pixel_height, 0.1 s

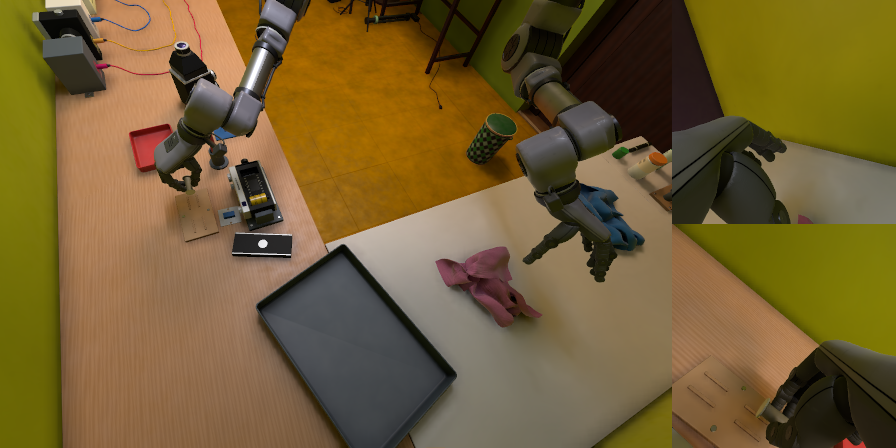R -293 623 433, 0 100 0, -89 0 -45, 10, tips 15 32 124, 21 57 126, 5 56 125, -11 40 59, -27 38 54. L 490 485 205, 4 87 -50, -94 20 27, 96, tips 15 12 123, 26 -105 124, 5 -106 125, -16 -106 122, -40 -102 103. Base. Camera 694, 10 87 48, 99 -11 0

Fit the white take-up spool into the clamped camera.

R191179080501480499490t501508497i500495499m500496499r500501497l500500499 L562265210 B500500500
